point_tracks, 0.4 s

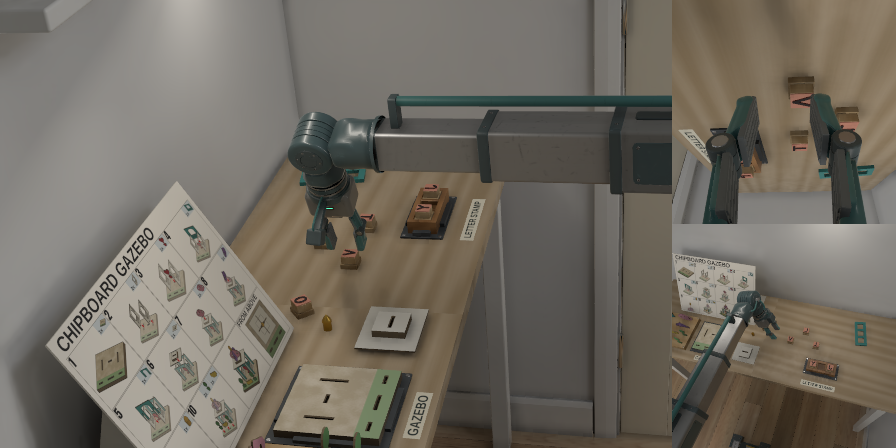R 16 25 1826, 20 63 75, -96 -3 29, 38. Base. Camera 1805, -11 -87 -49
0: (329.4, 190.1, 1.736)
1: (361.8, 238.9, 1.817)
2: (327.7, 237.7, 1.834)
base: (0.000, 0.000, 0.000)

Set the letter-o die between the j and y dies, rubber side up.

0: (306.9, 221.8, 1.683)
1: (324.2, 267.2, 1.780)
2: (290.0, 277.5, 1.765)
